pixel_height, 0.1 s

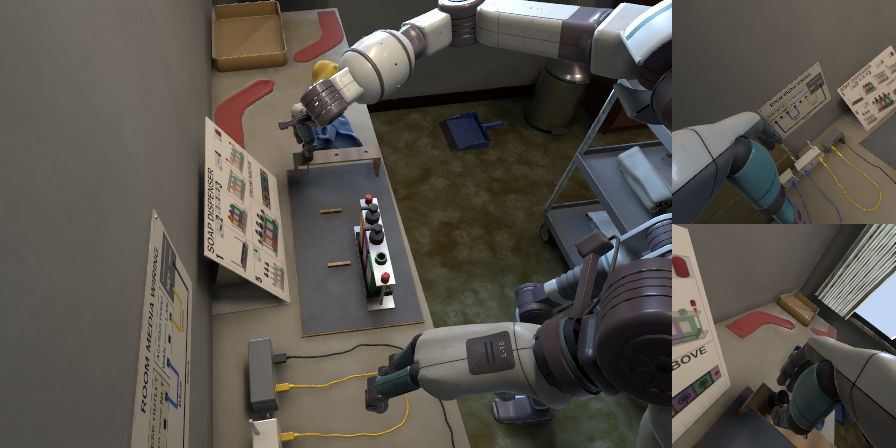R -83 907 942, 1 100 0, -31 1 95, 33, tips 22 31 153, 34 85 154, 9 84 155. L 122 541 164, 0 100 0, 100 0 -2, 119, tips 21 13 152, 30 -130 154, 6 -130 154. Base. Camera 1054, 0 81 59, 100 0 0

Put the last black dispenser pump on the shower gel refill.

R305144142500500500498t500501500m500499500 L442388513 B500500500
